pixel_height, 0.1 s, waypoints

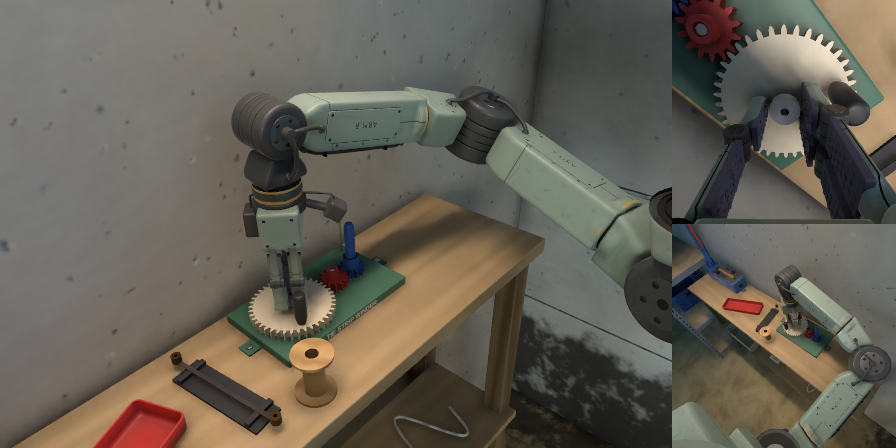R -94 497 636, 0 100 0, 2 0 -100, 27. Camera 552, -3 53 85, 100 6 0

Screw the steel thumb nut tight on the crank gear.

R290288055500500500485
